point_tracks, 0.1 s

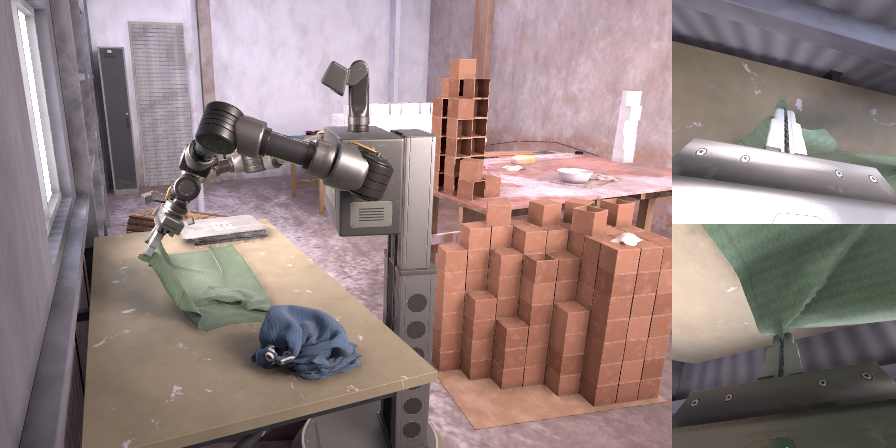R -683 51 1937, -58 81 4, 30 26 -92, 3. L -521 75 1464, -52 85 1, -39 -25 89, 3. Base. Camera 1467, 0 -96 -27
0: (168.5, 210.3, 1.932)
1: (150.1, 235.9, 1.947)
2: (150.0, 237.7, 1.926)
10: (170.5, 213.2, 1.462)
11: (147.9, 248.7, 1.474)
12: (148.5, 251.1, 1.454)
base: (0.000, 0.000, 0.000)

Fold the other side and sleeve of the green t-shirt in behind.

0: (164.6, 212.0, 1.927)
1: (146.5, 237.8, 1.942)
2: (146.2, 239.3, 1.924)
10: (157.3, 219.0, 1.453)
11: (134.5, 254.7, 1.463)
12: (134.8, 256.9, 1.445)
